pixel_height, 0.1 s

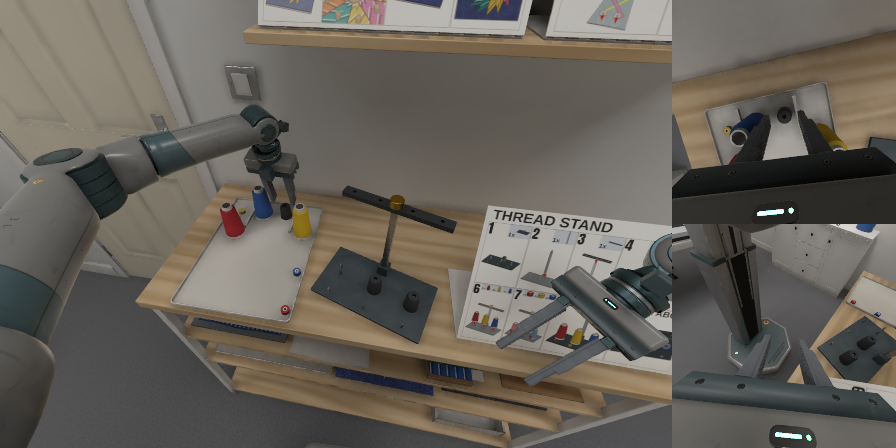R 296 480 165, -72 64 -28, -36 0 93, 49. L -160 544 651, 5 98 20, 97 0 -25, 51. Base. Head 6 45. Camera 626, 0 71 70, 100 0 0

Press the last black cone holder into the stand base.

R517359146 L282197080500500500500 B500500500
